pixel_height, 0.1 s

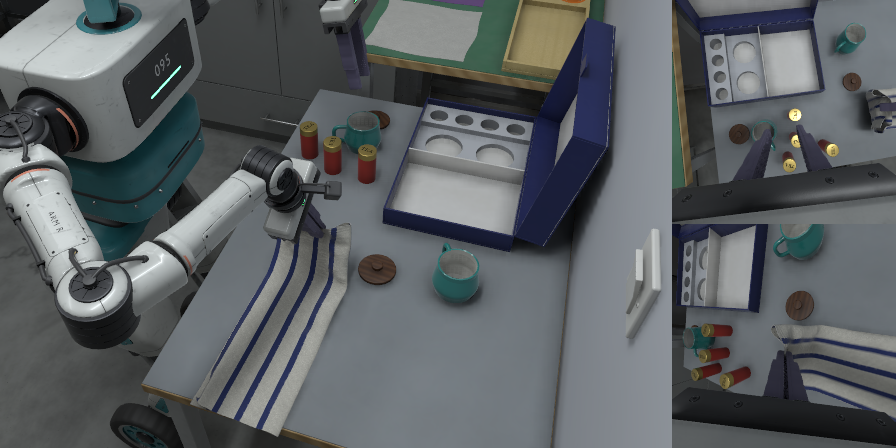R -45 842 797, 24 89 39, -30 45 -84, 3. L 38 718 1102, 20 97 -15, -32 -8 -94, 46. Base. Camera 945, -1 72 69, 100 1 0

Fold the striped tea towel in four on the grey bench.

R321224087495500502498 L358075227 B500500500
